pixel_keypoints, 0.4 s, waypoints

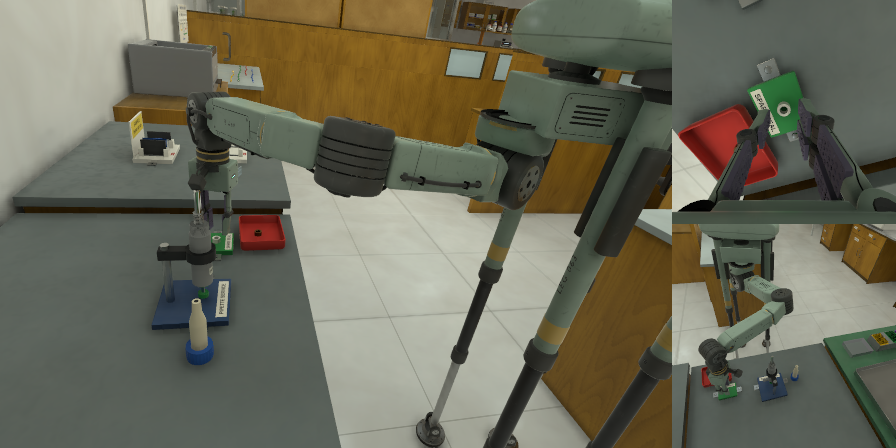R -262 2 838, -10 88 46, -98 -17 10, 32. Base. Camera 467, 11 -88 -46

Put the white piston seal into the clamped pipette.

R378439510390516510371511509 B500500500
